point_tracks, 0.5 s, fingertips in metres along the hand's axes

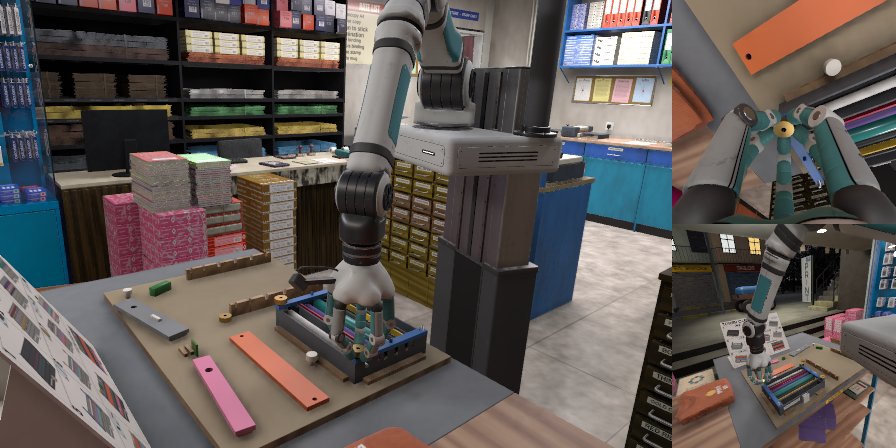R 36 198 794, -2 96 27, 68 -19 71, 22, tips 0 -20 147, 19 -6 147, 11 15 147, -11 15 147, -18 -6 148. Base. Camera 485, 2 -96 -27
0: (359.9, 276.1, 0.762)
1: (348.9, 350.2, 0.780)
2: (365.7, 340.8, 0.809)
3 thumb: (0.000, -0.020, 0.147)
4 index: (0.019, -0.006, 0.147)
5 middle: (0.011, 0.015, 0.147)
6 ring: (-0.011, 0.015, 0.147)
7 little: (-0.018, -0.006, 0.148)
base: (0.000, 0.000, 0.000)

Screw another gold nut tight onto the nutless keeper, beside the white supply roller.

0: (359.7, 276.5, 0.762)
1: (349.7, 345.0, 0.796)
2: (364.5, 346.4, 0.793)
3 thumb: (0.000, -0.007, 0.140)
4 index: (0.000, 0.000, 0.136)
5 middle: (-0.001, -0.001, 0.135)
6 ring: (0.001, -0.001, 0.136)
7 little: (0.002, 0.000, 0.135)
